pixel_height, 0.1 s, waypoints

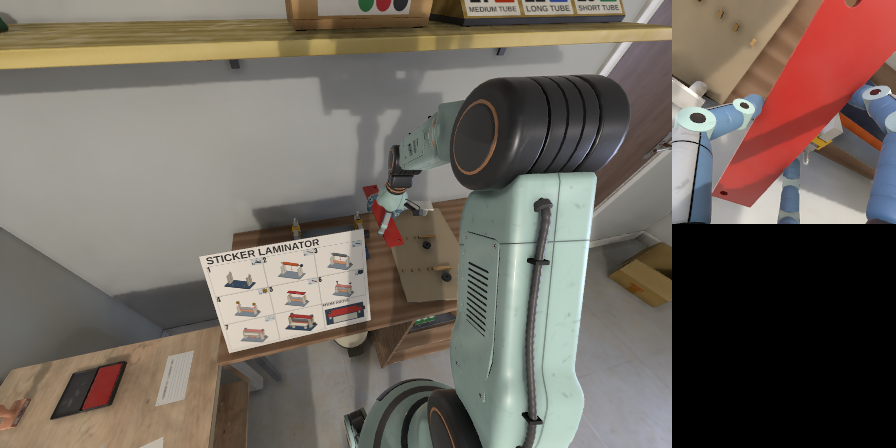R 170 540 550, -2 98 19, -97 3 -25, 85, tips 0 -27 148, 49 38 146, -48 38 146. Base. Camera 715, 0 72 69, 100 0 0

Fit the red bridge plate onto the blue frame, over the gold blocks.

R375216174498465495485t500530486i488481500m512480500 B501501500
